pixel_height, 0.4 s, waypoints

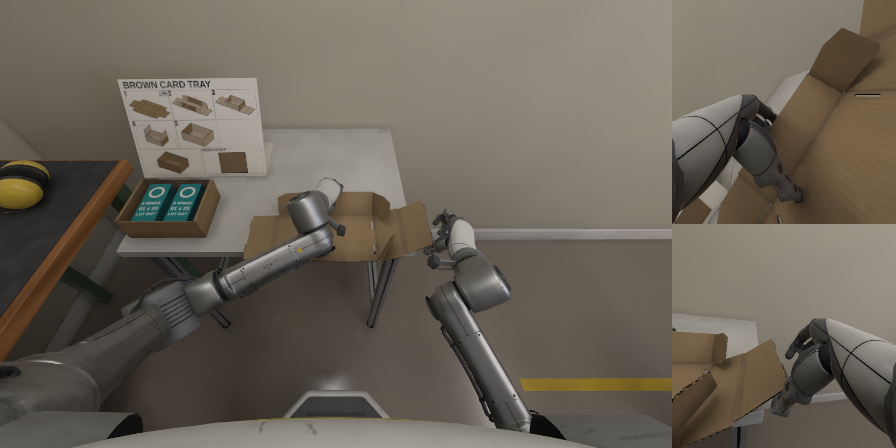R 247 580 423, -28 79 54, 44 -40 81, 28, tips 15 20 122, 17 81 123, 6 47 80, -11 43 71. L -18 615 551, -7 93 36, -42 30 -86, 73, tips 9 10 132, 17 -112 134, 6 -47 80, -11 -43 71. Base. Head 0 52. Camera 648, 0 79 62, 100 0 0

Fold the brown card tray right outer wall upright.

R413228098487498511499t500502500m500500499r500500499 L329207020504499497502t500503500i500500500m501500500 B500500501
